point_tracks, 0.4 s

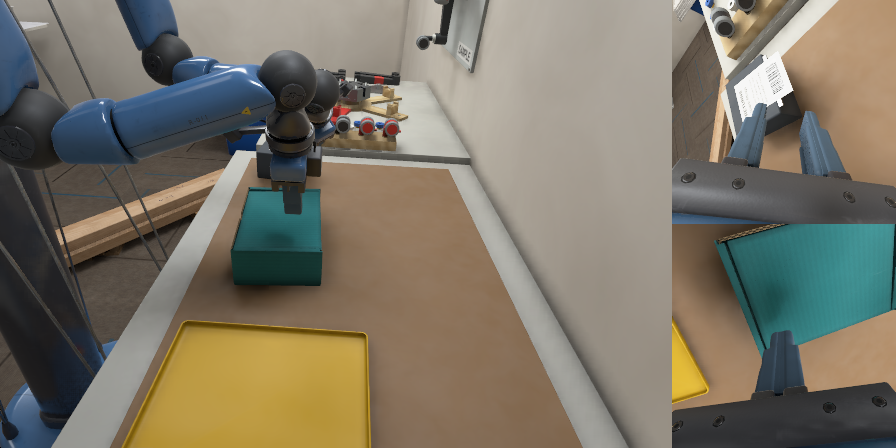R -71 -31 705, -4 68 73, 4 -73 68, 0. L -60 -205 996, -14 18 97, 54 84 -8, 36. Base. Camera 512, 5 -85 -53
0: (289.8, 146.1, 0.617)
1: (291.7, 208.8, 0.698)
2: (292.9, 200.5, 0.712)
10: (313.9, 114.4, 0.879)
11: (315.7, 146.2, 0.994)
12: (303.1, 126.6, 0.998)
base: (0.000, 0.000, 0.000)

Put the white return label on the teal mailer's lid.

0: (289.9, 146.3, 0.617)
1: (291.7, 209.0, 0.698)
2: (293.0, 200.5, 0.712)
10: (314.7, 123.3, 0.902)
11: (312.1, 141.5, 1.024)
12: (310.8, 118.0, 1.017)
